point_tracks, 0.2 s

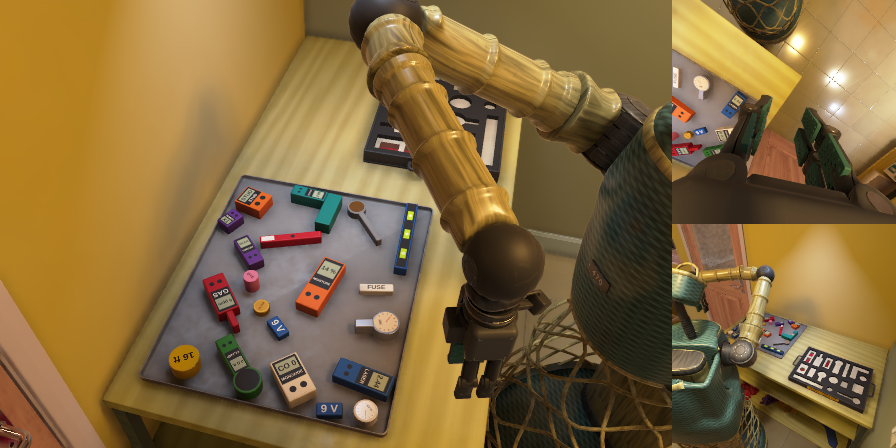R 184 200 873, 0 68 73, 4 73 -68, 42. Base. Camera 1899, 0 -68 -73
0: (485.0, 318.9, 0.785)
1: (465.9, 349.9, 0.894)
2: (474.5, 390.1, 0.852)
base: (0.000, 0.000, 0.000)

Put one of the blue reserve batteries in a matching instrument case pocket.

0: (448.6, 295.1, 0.810)
1: (437.3, 327.4, 0.919)
2: (437.9, 365.5, 0.877)
